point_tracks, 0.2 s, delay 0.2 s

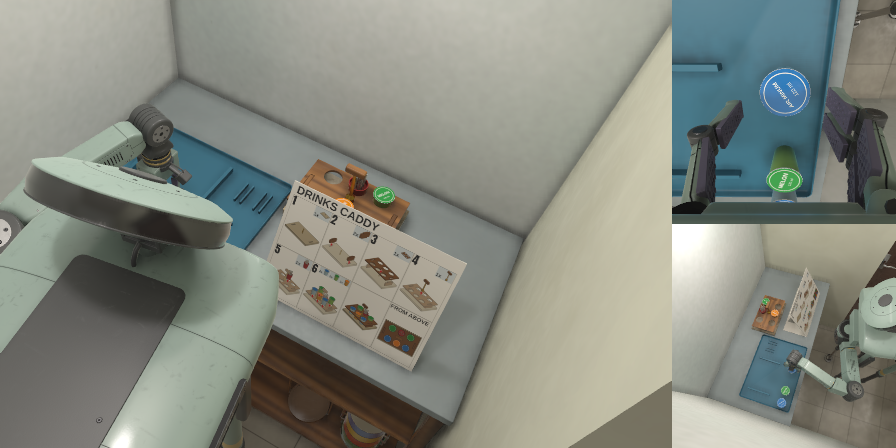R -418 -60 1376, -13 60 79, -46 67 -58, 79. Base. Camera 1219, 13 -60 -79
0: (157.5, 164.8, 1.282)
1: (176.2, 185.6, 1.405)
2: (150.3, 211.8, 1.347)
base: (0.000, 0.000, 0.000)

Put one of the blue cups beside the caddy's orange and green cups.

0: (158.8, 169.4, 1.293)
1: (177.2, 189.7, 1.416)
2: (151.5, 215.8, 1.358)
